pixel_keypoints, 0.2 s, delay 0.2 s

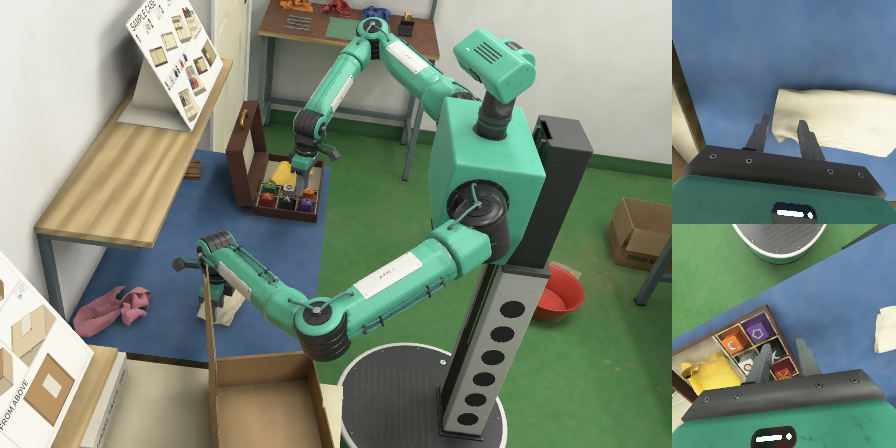R -101 -106 1921, -13 82 56, -30 51 -81, 37. L -300 215 1624, -13 76 63, 22 -60 77, 41. Base. Camera 2007, 13 -78 -61

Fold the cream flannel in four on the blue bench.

R469392500 L381578501384615501375640501 B500500500
